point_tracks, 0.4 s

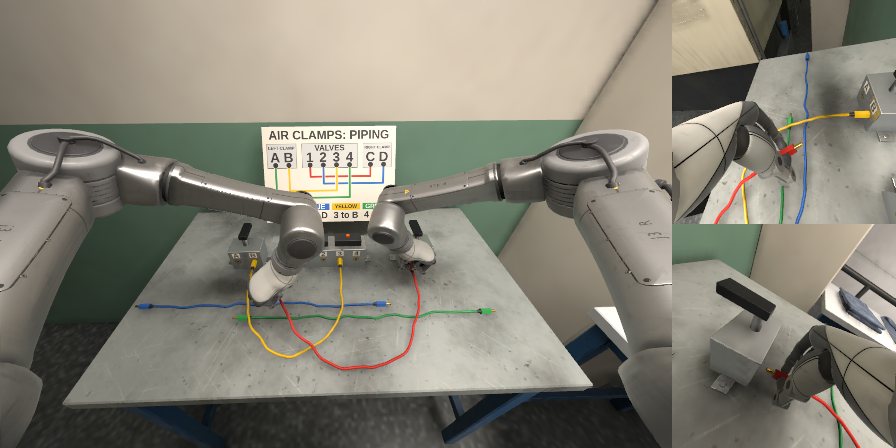R 223 133 701, 0 69 72, 100 0 0, 0, tips 18 40 122, 19 62 122, 7 49 68, -11 46 60. L -143 167 574, 8 52 85, 84 -50 23, 0, tips 18 -39 121, 19 -62 122, 7 -48 67, -11 -46 60. Base. Camera 579, 0 -78 -63
0: (420.6, 241.9, 0.615)
1: (406.6, 267.6, 0.701)
2: (413.3, 267.6, 0.701)
3: (0.018, 0.040, 0.122)
4: (0.019, 0.062, 0.122)
5: (0.007, 0.049, 0.068)
6: (-0.011, 0.046, 0.060)
10: (258.6, 275.0, 0.472)
11: (279.7, 289.2, 0.577)
12: (272.4, 293.8, 0.572)
13: (0.018, -0.039, 0.121)
14: (0.019, -0.062, 0.122)
15: (0.007, -0.048, 0.067)
16: (-0.011, -0.046, 0.060)
base: (0.000, 0.000, 0.000)

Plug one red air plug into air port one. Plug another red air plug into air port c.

0: (418.6, 237.8, 0.626)
1: (405.0, 263.4, 0.713)
2: (411.6, 263.4, 0.713)
3: (0.020, 0.067, 0.108)
4: (0.025, 0.038, 0.106)
5: (0.007, 0.048, 0.068)
6: (-0.011, 0.046, 0.061)
10: (258.7, 275.0, 0.472)
11: (279.8, 289.2, 0.576)
12: (272.4, 293.8, 0.572)
13: (0.020, -0.064, 0.108)
14: (0.024, -0.039, 0.107)
15: (0.007, -0.048, 0.068)
16: (-0.011, -0.046, 0.061)
